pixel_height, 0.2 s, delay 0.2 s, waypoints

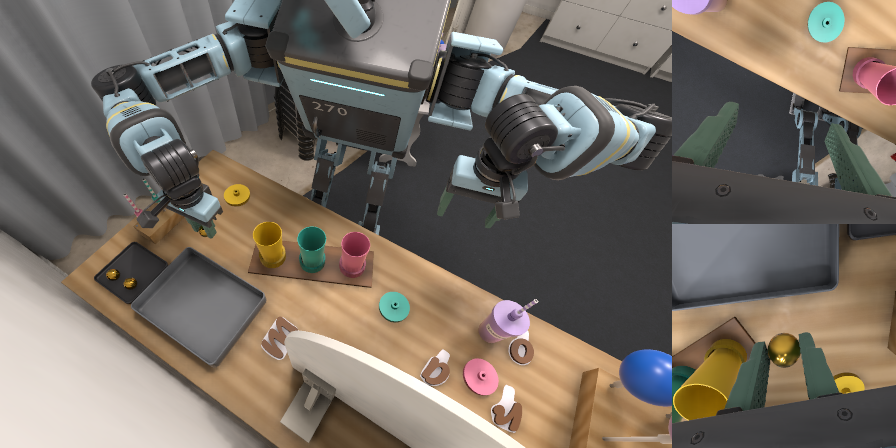R -271 658 405, -1 100 0, -91 -1 42, 28. L 267 522 365, 0 100 0, -96 0 28, 80. Base. Camera 814, 3 84 54, 100 -4 0

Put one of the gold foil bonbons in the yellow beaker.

R247225163500500500498 L464214292500500500500 B501500500
